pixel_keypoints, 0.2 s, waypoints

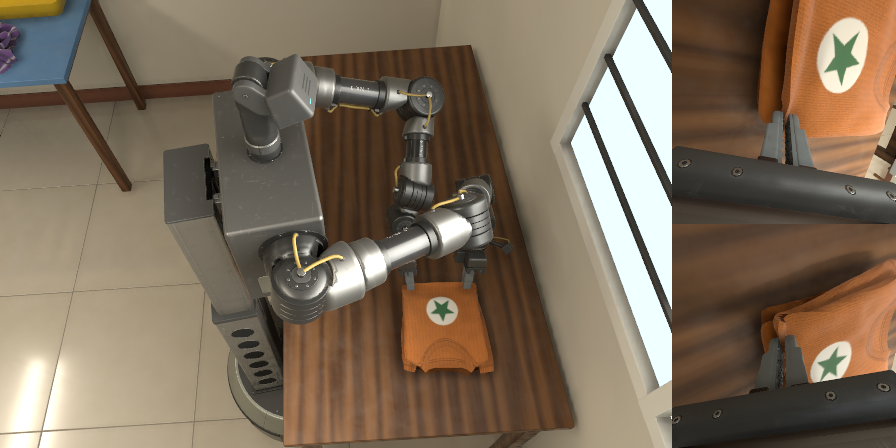R 354 159 1485, -3 84 55, 1 55 -84, 6. L 203 164 1490, 18 83 53, -8 55 -83, 6. Base. Camera 1427, -4 -53 -85

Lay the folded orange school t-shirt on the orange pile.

R636532503626580506629591501 L568534504573592501573581506
